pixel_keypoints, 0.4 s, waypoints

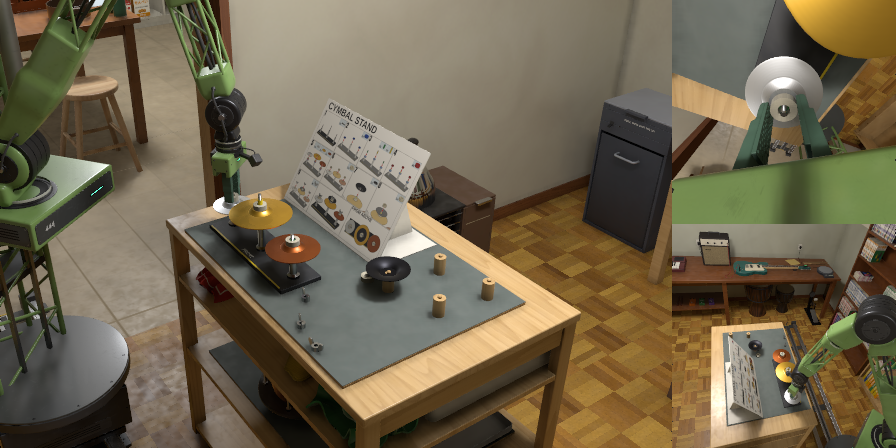R -262 -64 2000, 0 87 50, -27 48 -83, 31. Base. Camera 1805, 0 -87 -50

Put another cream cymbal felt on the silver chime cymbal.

R393399501401454504392472498 B500500500
